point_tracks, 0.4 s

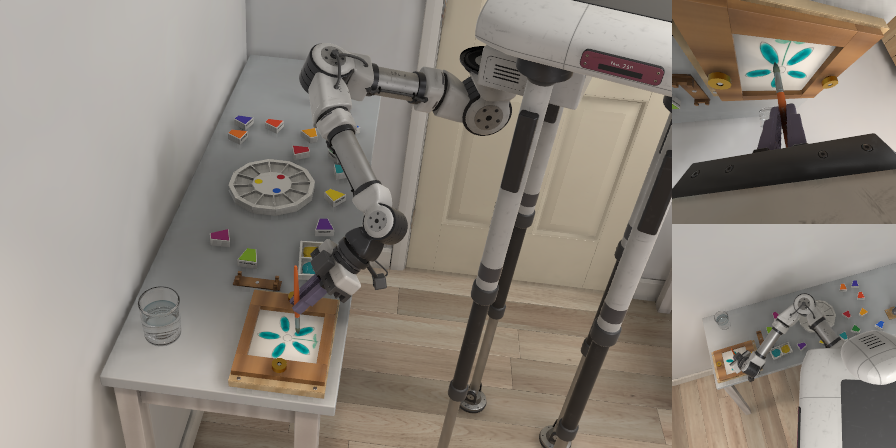R -69 148 1406, -71 66 26, 31 61 -73, 9. Base. Camera 1099, 5 -78 -63
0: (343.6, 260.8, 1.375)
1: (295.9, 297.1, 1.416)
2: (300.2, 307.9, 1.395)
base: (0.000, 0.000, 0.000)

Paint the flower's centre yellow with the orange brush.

0: (336.6, 246.8, 1.354)
1: (289.2, 285.7, 1.392)
2: (292.1, 293.2, 1.378)
